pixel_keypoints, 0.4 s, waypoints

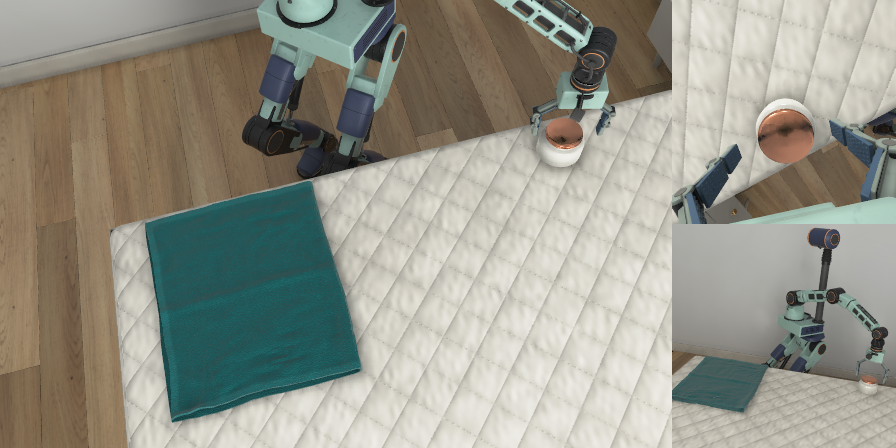R 549 -220 1607, 8 47 88, -100 -1 9, 138. Camera 2039, -8 -48 -88

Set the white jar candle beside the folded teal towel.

R735331524757376522691376522
